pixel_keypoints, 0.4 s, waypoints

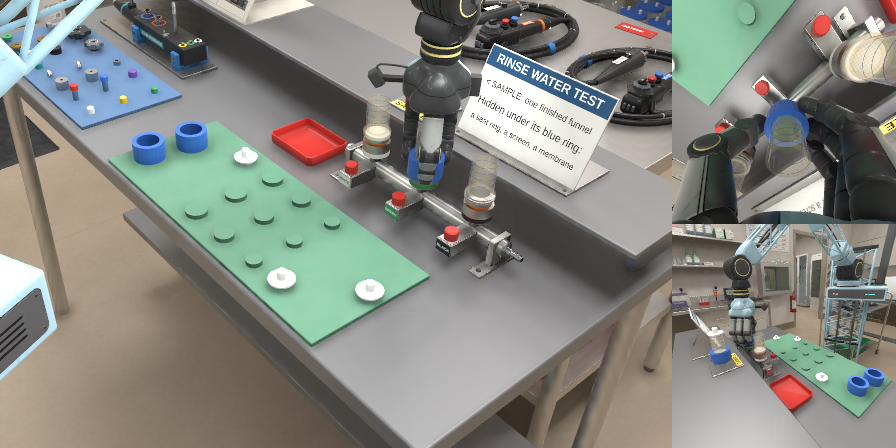R 145 -103 1247, -4 80 60, 12 -60 79, 50, tips 0 -35 175, 30 26 177, 0 39 178, -30 24 176. Camera 1626, 4 -80 -60

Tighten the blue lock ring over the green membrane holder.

R596300502575409513600394490t500514496i500497499m500488498r500497500
